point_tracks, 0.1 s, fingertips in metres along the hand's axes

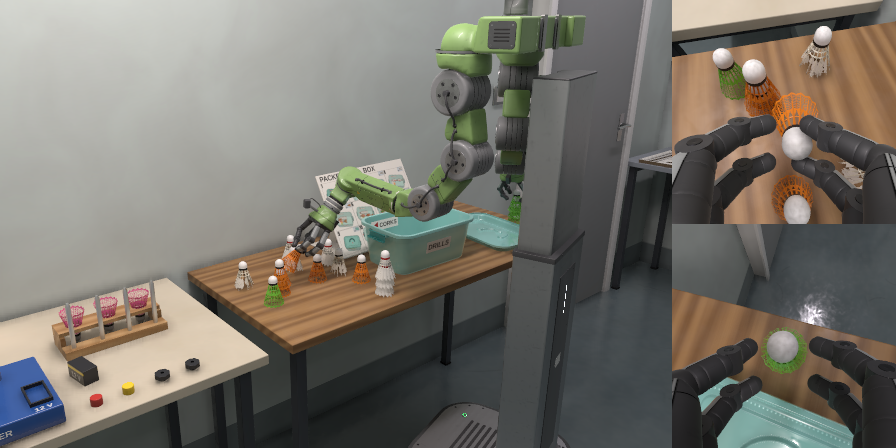R 704 -113 2408, 28 71 64, 81 18 -55, 42, tips 18 -29 146, 18 29 147, -18 29 146, -18 -28 146. L -104 77 1872, -58 81 -1, -41 -29 86, 18, tips 18 20 144, 18 -14 143, -18 -14 143, -18 15 143. Base. Camera 791, -1 -95 -32
0: (511.5, 170.8, 2.331)
1: (506.7, 193.1, 2.426)
2: (522.2, 195.5, 2.391)
3 thumb: (0.018, -0.029, 0.146)
4 index: (0.018, 0.029, 0.147)
5 middle: (-0.018, 0.029, 0.146)
6 ring: (-0.018, -0.028, 0.146)
10: (323.7, 216.2, 1.872)
11: (298.6, 246.3, 1.888)
12: (303.2, 250.3, 1.855)
13 thumb: (0.018, 0.020, 0.144)
14 index: (0.018, -0.014, 0.143)
15 middle: (-0.018, -0.014, 0.143)
16 ring: (-0.018, 0.015, 0.143)
base: (0.000, 0.000, 0.000)

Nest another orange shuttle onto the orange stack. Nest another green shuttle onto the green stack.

0: (509.7, 165.6, 2.321)
1: (504.6, 188.2, 2.416)
2: (520.0, 190.5, 2.383)
3 thumb: (0.018, -0.030, 0.147)
10: (326.3, 209.3, 1.868)
11: (301.1, 239.2, 1.892)
12: (307.0, 244.4, 1.848)
13 thumb: (0.018, 0.025, 0.146)
14 index: (0.018, -0.023, 0.146)
15 middle: (-0.018, -0.022, 0.146)
16 ring: (-0.018, 0.023, 0.146)
